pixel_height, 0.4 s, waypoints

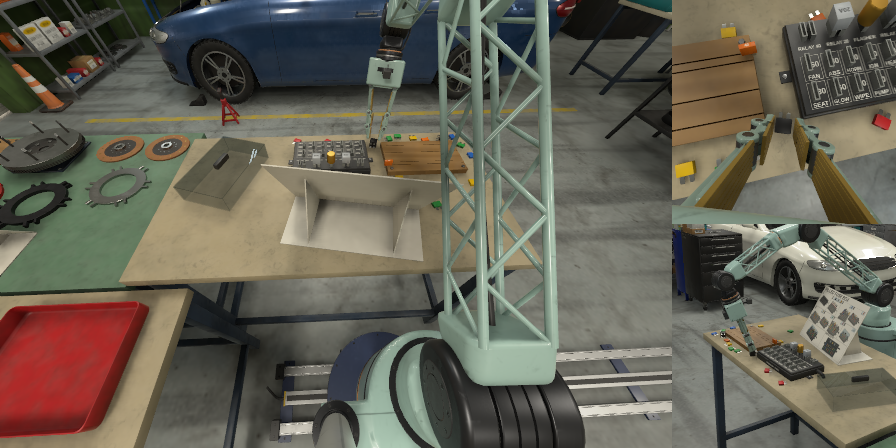R 158 527 828, -10 94 -33, -96 0 29, 33. Camera 583, 0 82 58, 100 0 0

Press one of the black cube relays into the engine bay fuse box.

R374134047501501500500
